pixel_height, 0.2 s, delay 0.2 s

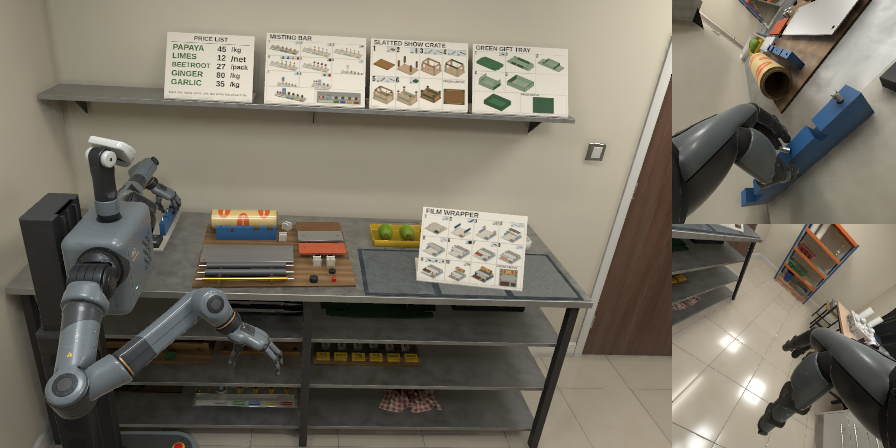R -160 944 1103, 0 100 -1, 100 0 3, 96, tips 17 -13 122, 29 106 123, 6 107 125, -18 107 121. L -710 1050 2236, 0 97 23, -100 0 -2, 32, tips 17 -22 124, 26 -71 125, 6 -71 124, -15 -71 121. Base. Camera 1131, 2 43 90, 100 -6 0

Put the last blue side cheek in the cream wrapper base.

R254362187t500500500r500500500 L167199133500500500499t500500500i500500500m500500500r500500500 B500500500
